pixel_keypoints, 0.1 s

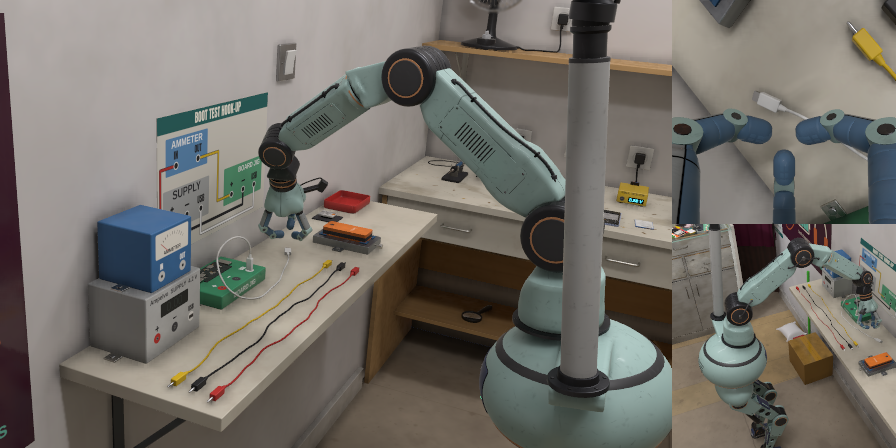R -109 23 1685, 4 74 67, -14 67 -73, 22, tips 0 -19 133, 16 9 132, -16 10 133. Base. Camera 644, 7 -94 -33

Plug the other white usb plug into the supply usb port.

R451463496453503503452528502t500500500i500500500m500500500 B500500500
